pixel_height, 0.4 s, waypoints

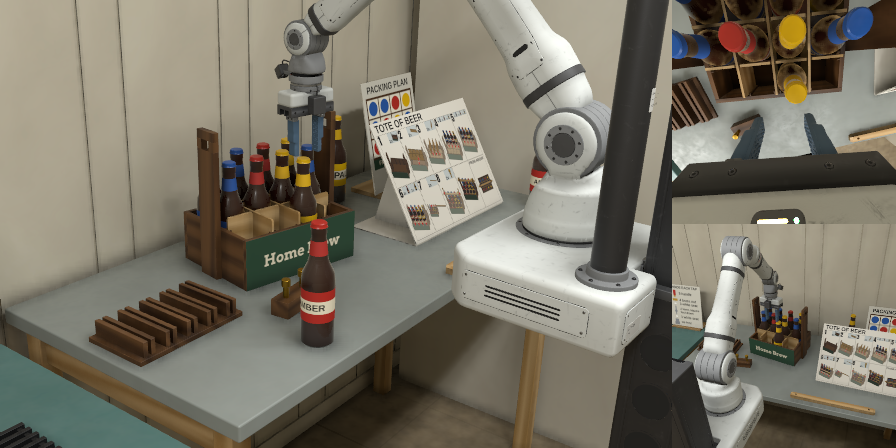R -52 459 1658, 0 100 1, 75 0 67, 49. Base. Camera 733, 1 35 94, 100 -2 0

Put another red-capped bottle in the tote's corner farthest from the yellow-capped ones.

R311159290500500500506 B500500500
